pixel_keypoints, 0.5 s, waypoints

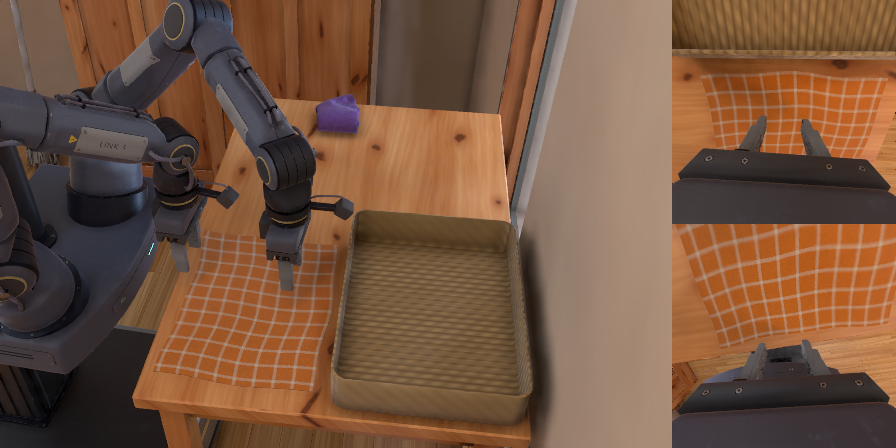R -250 49 1245, -1 74 67, -19 65 -73, 50. L -74 78 1216, -1 75 66, -19 65 -73, 49. Base. Camera 1742, 1 -75 -67

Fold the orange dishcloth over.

R344460501360520500346562500 L452486500450589500459546500 B520407533
